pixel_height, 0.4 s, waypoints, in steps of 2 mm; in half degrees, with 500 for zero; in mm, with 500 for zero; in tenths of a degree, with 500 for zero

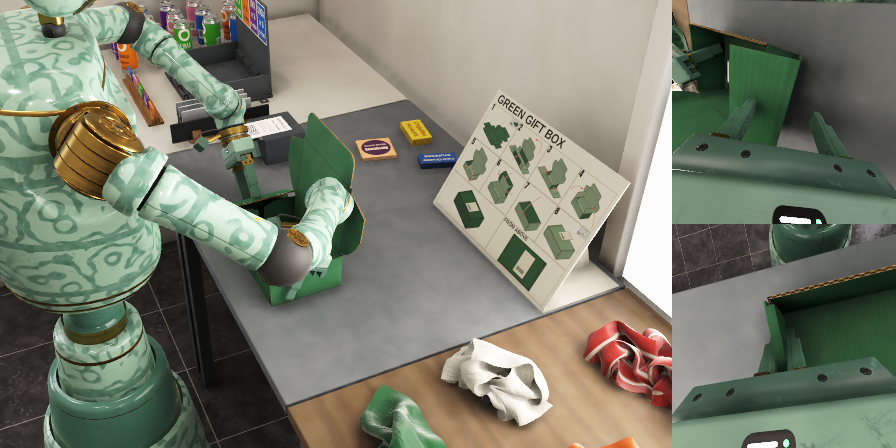R -101 1057 1235, -40 90 -19, -43 0 90, 9. L -195 1011 1507, 27 78 -57, -34 63 70, 76. Base. Camera 1903, 0 59 81, 100 1 0

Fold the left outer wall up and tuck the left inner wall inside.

R286293420500501502491 L258206448518501509480 B500500500
